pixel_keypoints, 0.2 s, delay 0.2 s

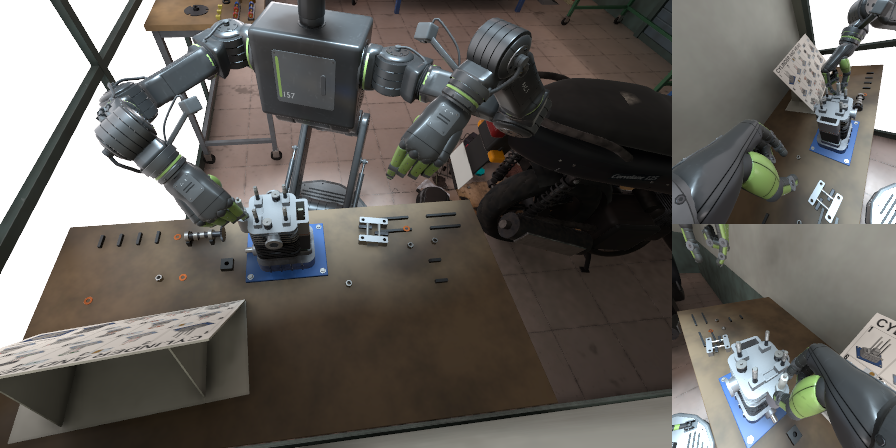R -191 -27 622, 29 28 92, 64 65 -40, 1, tips 15 36 123, 16 60 125, 6 44 64, -10 41 57, -21 40 52. L 112 -105 565, -25 42 87, 55 -68 48, 17, tips 15 -24 125, 15 -69 125, 6 -43 75, -10 -40 66, -21 -39 60. Base. Camera 1498, 3 -55 -83

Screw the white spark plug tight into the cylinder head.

R362442500401474497406481501t504530485i506469484m500501499r500501499l500501499 L594342500566402502555422498t500499499i500500500m500500500r500500500l500500500 B500500500
